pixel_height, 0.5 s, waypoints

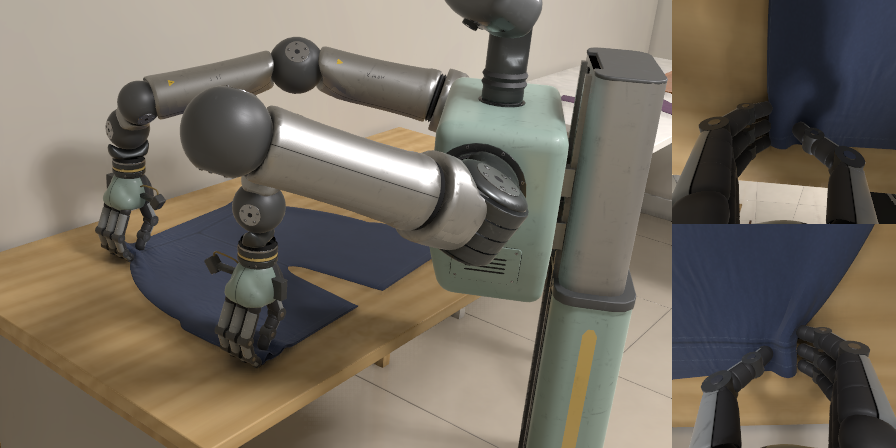R -350 702 1495, -1 100 -1, -60 -1 -80, 27, tips 0 -22 144, 23 23 146, 0 23 146, -23 23 146. L -86 703 1157, -1 100 0, 60 0 80, 24, tips 0 19 143, 23 -22 146, 0 -23 146, -23 -22 146. Base. Camera 721, 2 39 92, 100 -6 0

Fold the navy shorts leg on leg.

R132246016500500500473t500527488i500484495m500484495r500484495 L257346014500500500476t500478490i500514495m500514495r500514495 B500500500
